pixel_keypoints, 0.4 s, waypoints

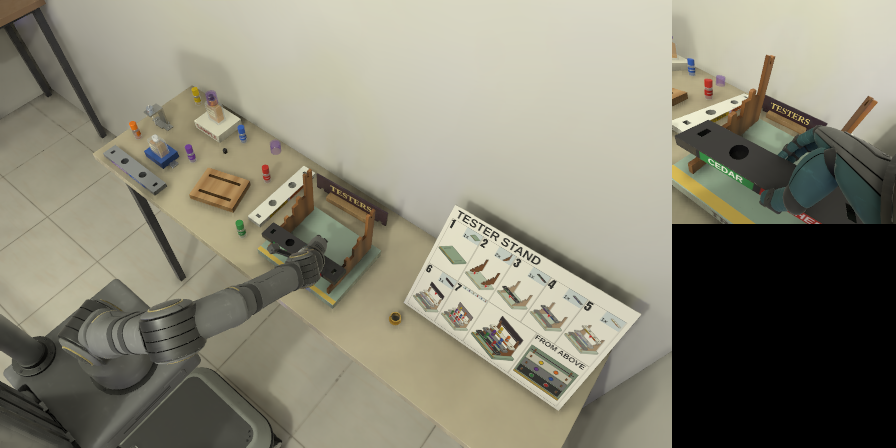R -72 73 1252, -33 30 90, 63 -64 44, 40, tips 12 12 104, 17 65 106, 3 65 105. Base. Camera 1171, 0 -56 -83

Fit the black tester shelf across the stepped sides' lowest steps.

R487530504464553507477535501t502528492i500481496m500489497 B500500500
